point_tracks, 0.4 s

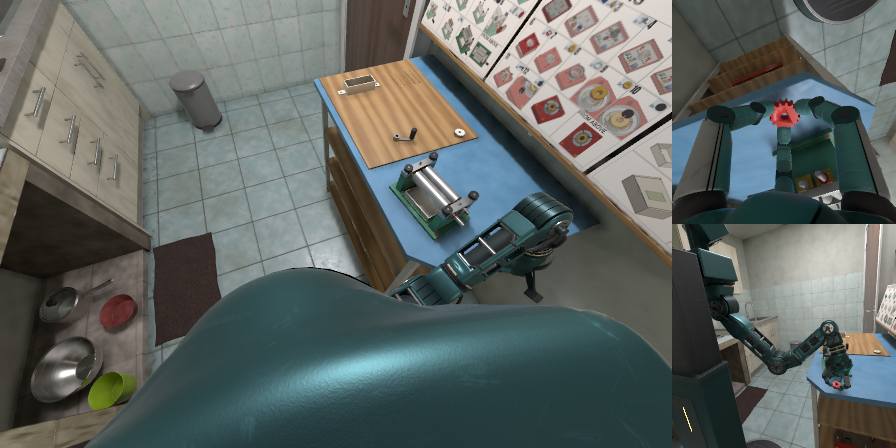R 382 99 639, -15 33 93, -85 -52 5, 28, tips 0 -22 151, 20 12 151, -19 11 151. Base. Camera 651, 0 -47 -88
0: (521.6, 250.7, 0.528)
1: (490.5, 266.0, 0.638)
2: (473.9, 256.2, 0.641)
3: (0.000, -0.022, 0.151)
4: (0.020, 0.012, 0.151)
5: (-0.019, 0.011, 0.151)
base: (0.000, 0.000, 0.000)

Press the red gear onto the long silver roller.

0: (528.9, 257.5, 0.527)
1: (485.2, 260.3, 0.644)
2: (476.5, 252.7, 0.638)
3: (0.000, -0.008, 0.145)
4: (0.003, 0.000, 0.141)
5: (-0.002, -0.001, 0.141)
